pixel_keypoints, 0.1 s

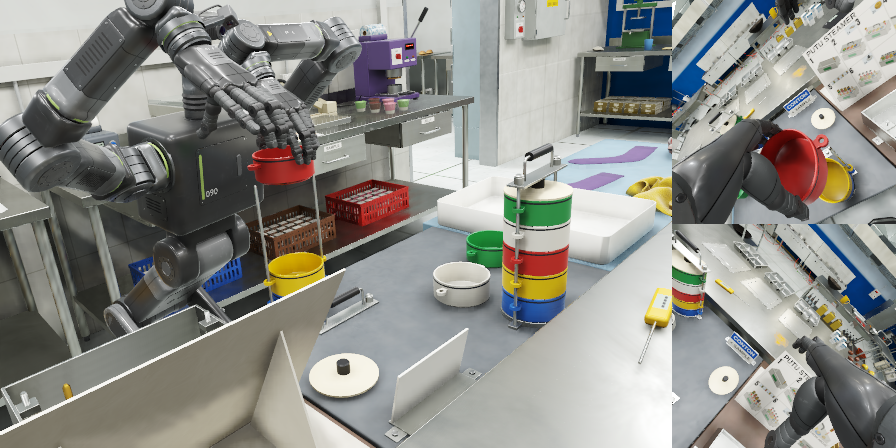R -128 -107 742, 9 93 34, 79 14 -59, 96, tips 15 -36 106, 21 130 107, 4 130 108, -13 130 105, -31 124 85. L -102 -129 1003, 9 93 35, -67 -21 71, 96, tips 15 13 122, 22 -109 122, 4 -109 125, -12 -105 122, -28 -100 105. Base. Camera 542, -9 -93 -34

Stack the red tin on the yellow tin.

R393247500i500500500m500500501r500500500l500502499 L437316508428407506464419510t498487502i499511503m501512502r501505501l499498500 B500500500
